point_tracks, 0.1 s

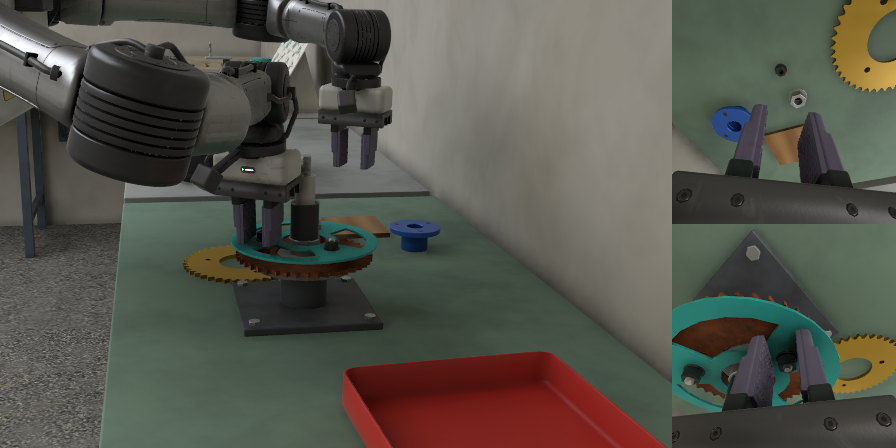R -94 9 1118, 0 94 33, -94 -11 31, 23. L 26 -95 1310, -3 96 27, -95 -11 30, 30. Base. Camera 418, 3 -96 -27
0: (255.7, 135.6, 1.078)
1: (274.4, 232.7, 1.111)
2: (242.3, 228.6, 1.125)
10: (355.7, 73.1, 1.278)
11: (336.6, 155.5, 1.318)
12: (369.6, 158.5, 1.303)
base: (0.000, 0.000, 0.000)

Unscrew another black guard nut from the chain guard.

0: (255.6, 135.4, 1.079)
1: (276.5, 232.9, 1.111)
2: (240.5, 228.0, 1.127)
10: (355.7, 73.1, 1.278)
11: (336.6, 155.4, 1.318)
12: (369.7, 158.4, 1.303)
